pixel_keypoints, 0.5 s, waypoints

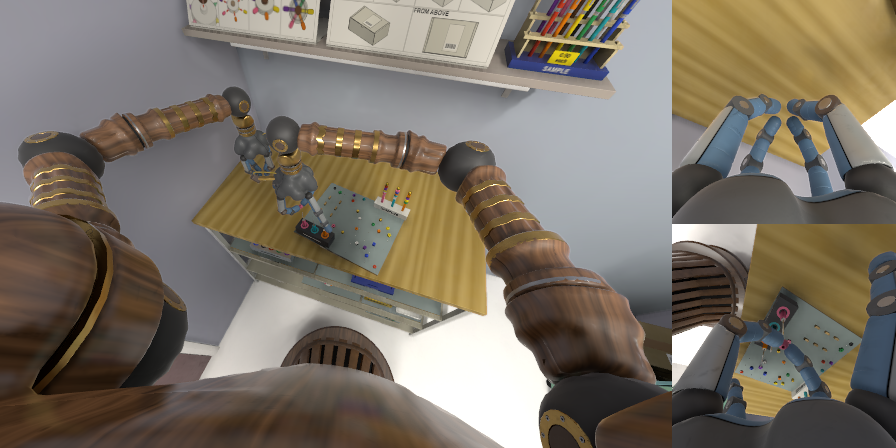R -121 -57 763, 0 53 85, 68 -62 39, 9, tips 0 -14 163, 132 0 168, 0 14 163, -134 0 168. L -302 -219 920, 0 54 84, 87 41 -27, 19, tips 0 20 179, 20 0 179, 0 -19 179, -19 0 179. Base. Camera 1619, 0 -54 -84

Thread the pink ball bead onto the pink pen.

R459445531463482529467478524t500502499i500500500m500497498r496500497 L417383500429421502423418498i500500500m500500500r500500500 B500500500
